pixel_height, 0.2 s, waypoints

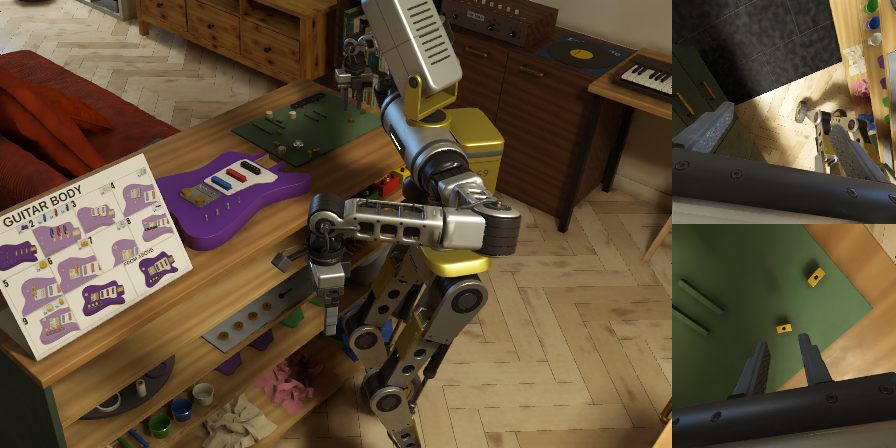R 99 1120 2182, 0 100 0, 98 0 19, 34. L 16 953 1046, 0 100 0, -23 0 97, 110. Base. Camera 1189, 3 59 81, 100 -4 0

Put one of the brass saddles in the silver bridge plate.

R351108059 L322306236
